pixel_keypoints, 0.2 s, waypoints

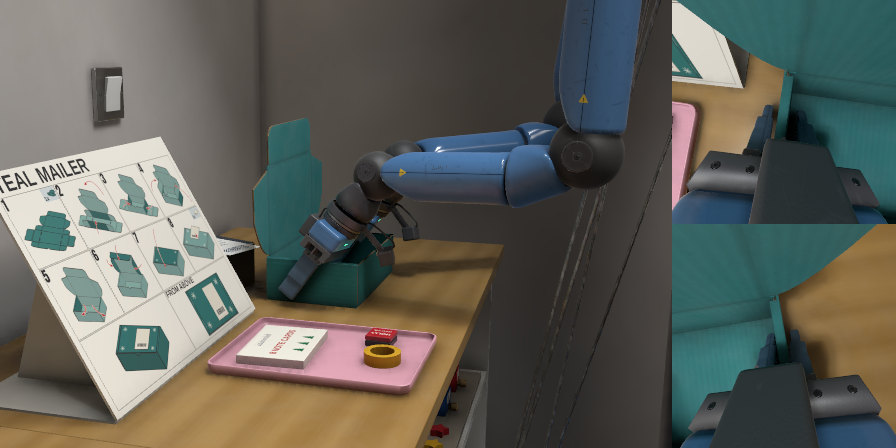R 1 57 1586, -51 73 44, 31 -32 89, 18. L -66 100 1373, -58 78 23, 30 -6 95, 30. Camera 401, 0 -98 -20

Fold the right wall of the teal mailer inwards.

R533476497495554497504538503 L501507502463592500452597500
